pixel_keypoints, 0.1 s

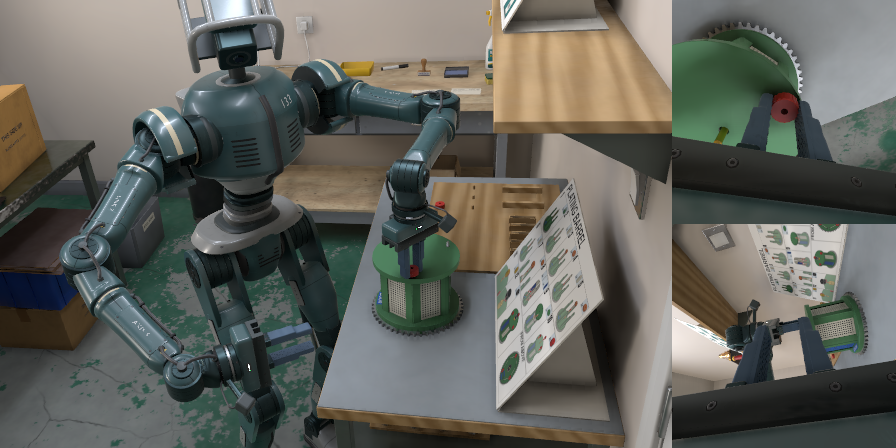R -53 196 1108, 92 -25 30, 7 86 50, 30. L 153 90 1314, 8 86 50, -79 36 -50, 24. Base. Camera 905, -8 -86 -50

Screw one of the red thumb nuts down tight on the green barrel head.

R401702500 L574488499571566507580563492 B500500500
